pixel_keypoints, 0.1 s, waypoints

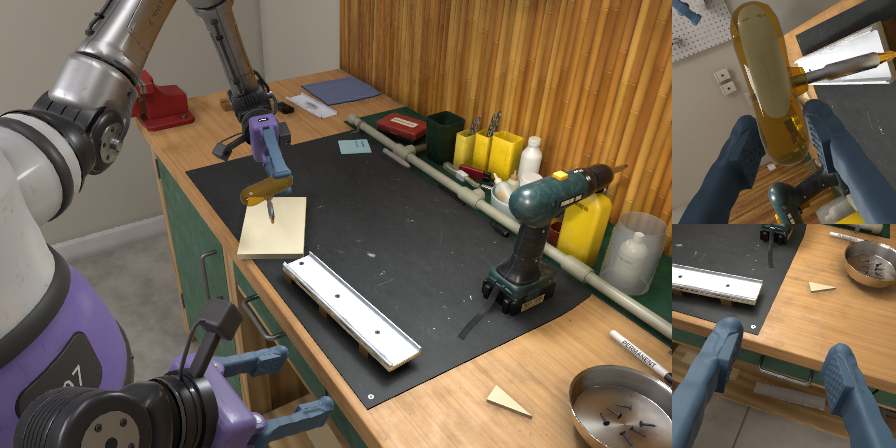R -41 155 567, 63 4 78, 63 55 -54, 56. L -94 -76 1012, 33 75 -57, -5 61 79, 28. Camera 1513, 0 -83 -55

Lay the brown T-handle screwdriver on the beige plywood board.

R354779500 L422349501443429504439422524
